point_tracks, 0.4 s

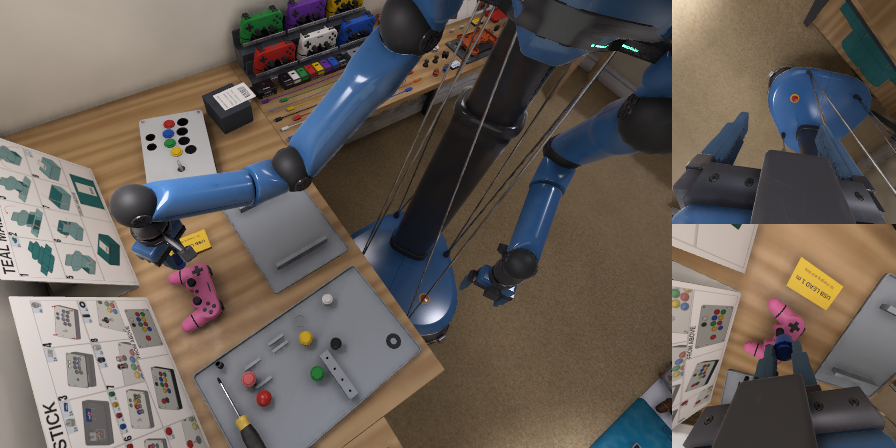R -361 75 829, -8 48 88, 37 -80 47, 23. L 422 202 1084, -8 47 88, -89 -43 15, 94. Base. Camera 1734, 8 -47 -88
0: (154.6, 232.3, 0.724)
1: (167.6, 264.9, 0.819)
2: (178.8, 248.5, 0.839)
10: (498.5, 278.0, 0.979)
11: (460.9, 283.0, 1.093)
12: (497.9, 301.1, 1.076)
base: (0.000, 0.000, 0.000)

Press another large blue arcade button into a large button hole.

0: (145.4, 188.9, 0.774)
1: (159.6, 222.6, 0.871)
2: (168.1, 211.0, 0.887)
10: (498.5, 278.0, 0.979)
11: (461.0, 283.1, 1.093)
12: (497.9, 301.1, 1.076)
